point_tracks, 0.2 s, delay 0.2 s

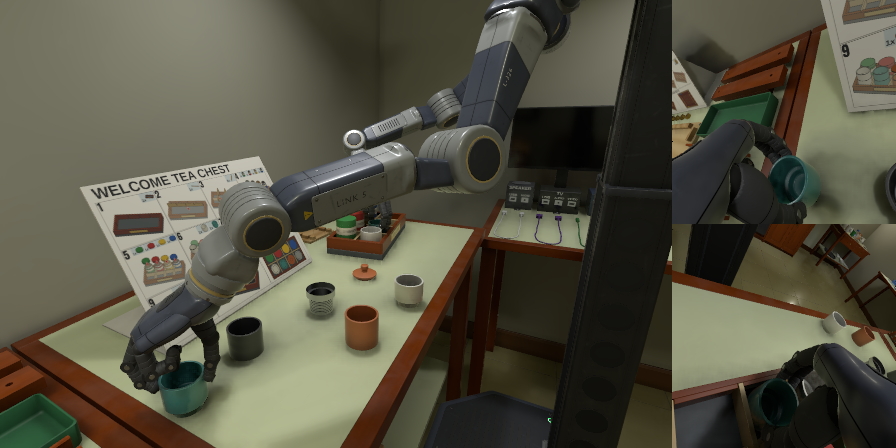R 117 -5 1003, 3 95 30, 39 27 -88, 48, tips 16 15 124, 24 79 126, 6 78 125, -10 43 56, -22 42 51. L -199 195 460, 3 95 30, 99 -7 12, 49, tips 15 -14 124, 24 -78 125, 6 -79 125, -10 -40 64, -21 -39 58. Base. Camera 368, -3 -95 -30
0: (376.7, 179.1, 0.967)
1: (370.7, 218.2, 1.034)
2: (382.6, 224.6, 0.973)
3: (0.016, 0.015, 0.124)
4: (0.024, 0.079, 0.126)
5: (0.006, 0.078, 0.125)
6: (-0.010, 0.043, 0.056)
7: (-0.022, 0.042, 0.051)
10: (164.5, 290.6, 0.424)
11: (208.4, 370.6, 0.464)
12: (152.6, 377.2, 0.456)
13: (0.015, -0.014, 0.124)
14: (0.024, -0.078, 0.125)
15: (0.006, -0.079, 0.125)
16: (-0.010, -0.040, 0.064)
17: (-0.021, -0.039, 0.058)
base: (0.000, 0.000, 0.000)

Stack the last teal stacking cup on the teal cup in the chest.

0: (376.8, 179.3, 0.967)
1: (372.0, 219.0, 1.028)
2: (381.4, 224.1, 0.980)
3: (0.016, 0.021, 0.124)
4: (0.024, 0.076, 0.126)
5: (0.006, 0.075, 0.125)
7: (-0.021, 0.041, 0.051)
10: (163.6, 287.9, 0.423)
11: (201.6, 369.1, 0.462)
12: (157.9, 374.2, 0.456)
13: (0.017, -0.038, 0.119)
14: (0.023, -0.066, 0.123)
15: (0.006, -0.066, 0.122)
16: (-0.010, -0.040, 0.060)
17: (-0.020, -0.040, 0.054)
